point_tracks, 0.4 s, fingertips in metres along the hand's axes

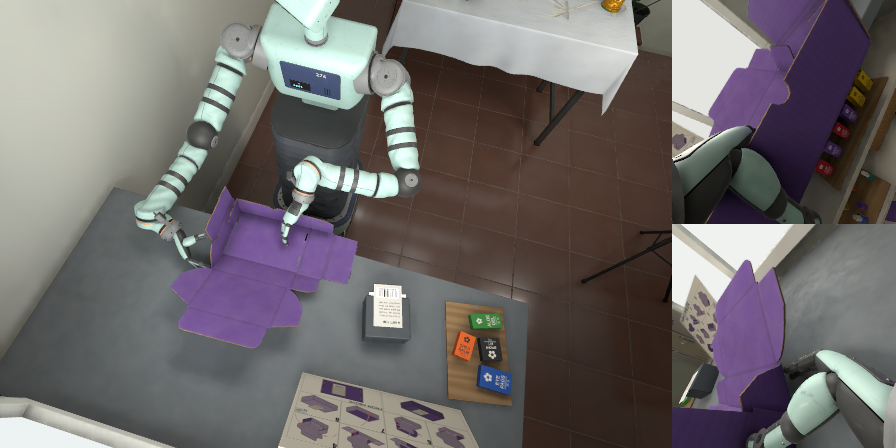R -355 79 1072, 99 5 11, -6 99 9, 81, tips 14 -6 103, 18 88 105, 4 89 106. L -132 19 1159, 1 60 80, 51 -69 51, 81, tips 14 7 103, 17 -83 106, 3 -90 105. Base. Camera 1863, 6 -44 -90
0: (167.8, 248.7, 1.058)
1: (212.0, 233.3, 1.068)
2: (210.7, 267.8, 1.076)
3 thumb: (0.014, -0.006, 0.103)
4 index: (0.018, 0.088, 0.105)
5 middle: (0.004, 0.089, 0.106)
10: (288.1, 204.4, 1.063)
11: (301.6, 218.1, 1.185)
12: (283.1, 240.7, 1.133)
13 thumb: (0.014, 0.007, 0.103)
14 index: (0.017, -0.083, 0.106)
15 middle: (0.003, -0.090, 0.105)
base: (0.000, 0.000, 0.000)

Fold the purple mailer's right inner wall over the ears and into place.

0: (171.2, 241.0, 1.054)
1: (215.1, 223.0, 1.070)
2: (215.1, 258.1, 1.069)
3 thumb: (0.013, -0.005, 0.103)
4 index: (0.018, 0.089, 0.104)
5 middle: (0.004, 0.090, 0.105)
10: (287.7, 207.2, 1.069)
11: (300.7, 220.8, 1.188)
12: (285.1, 240.6, 1.147)
13 thumb: (0.014, 0.006, 0.102)
14 index: (0.019, -0.073, 0.108)
